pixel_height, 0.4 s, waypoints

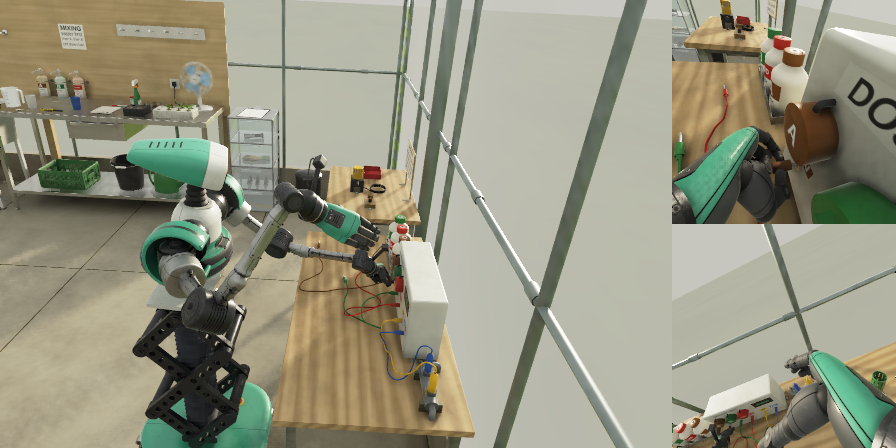R 72 526 1034, 30 56 77, 87 16 -46, 96, tips 15 -12 123, 21 106 124, 4 106 125, -13 107 122, -28 104 102. L 271 1043 1539, 66 74 -15, -2 -18 -98, 0, tips 13 -40 104, 18 -63 108, 7 -45 62, -10 -43 56, -23 -42 50. Base. Camera 1111, 2 45 89, 100 -5 0

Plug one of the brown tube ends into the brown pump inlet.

R355224583500500500500 L396284068500501500500t509474478i508535473m500499499r500500500l500500500 B500500500
